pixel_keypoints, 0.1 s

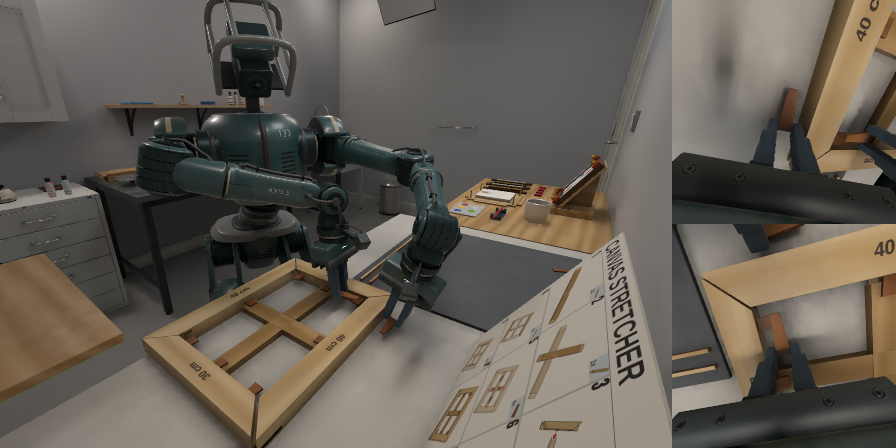R 8 146 699, 10 95 29, -58 29 -76, 18. L 117 185 629, -24 84 49, -78 -47 42, 18. Base. Camera 422, 0 -94 -35

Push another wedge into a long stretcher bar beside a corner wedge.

R497523501505594491500601511 L579568500553631494561640506 B500500500
